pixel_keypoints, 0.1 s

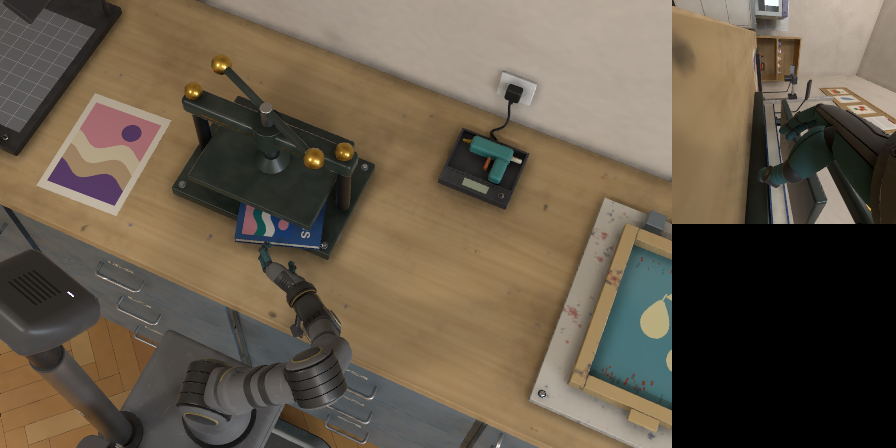R -125 73 1903, -3 -48 88, -79 -52 -31, 53, tips 13 7 105, 17 72 106, 3 72 106. Camera 2645, 1 -44 -90

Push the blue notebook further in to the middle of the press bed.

R440601505459554498426544504t500500500i500500500m500501500
